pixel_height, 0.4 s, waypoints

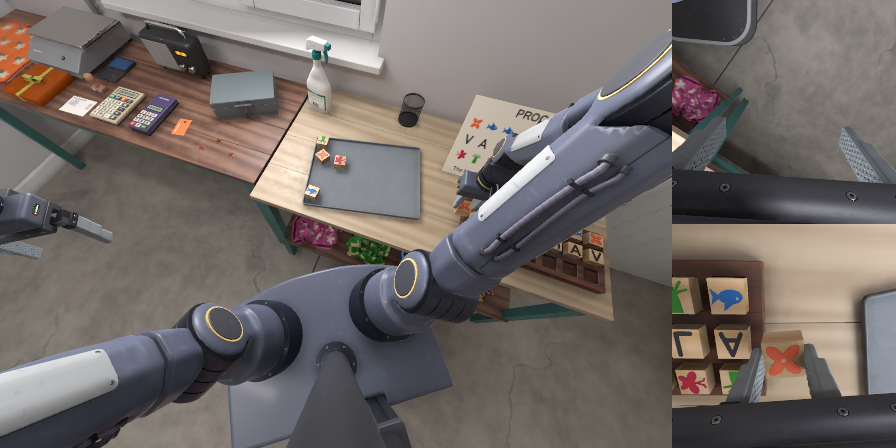R 371 624 336, -1 100 0, -96 -1 27, 36. L -478 415 146, 0 100 0, -97 0 -25, 110. Base. Head -14 66. Camera 709, 0 91 41, 100 0 0

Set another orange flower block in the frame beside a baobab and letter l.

R511232084499509499493 L068243294500500500500 B500500500
